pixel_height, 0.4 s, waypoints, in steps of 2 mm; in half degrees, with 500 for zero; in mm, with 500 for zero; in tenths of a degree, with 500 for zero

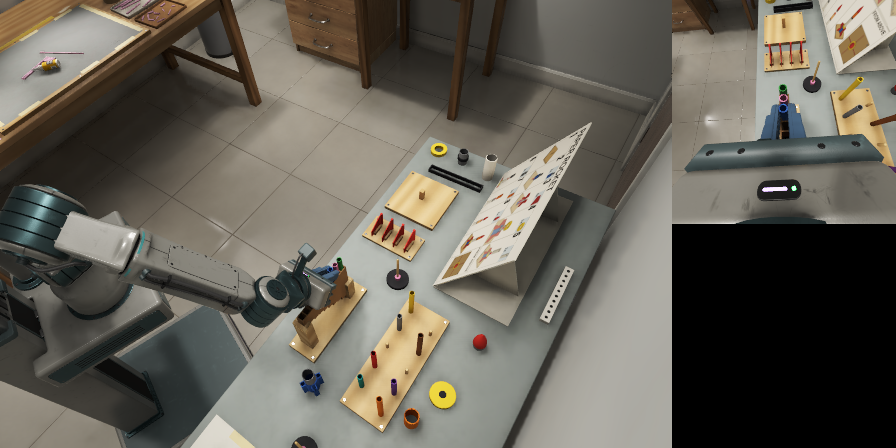R -106 856 474, 43 68 60, 81 0 -58, 11. Base. Camera 1785, -9 81 57, 99 11 0

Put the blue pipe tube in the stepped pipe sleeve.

R329273465501500500513 B500500500
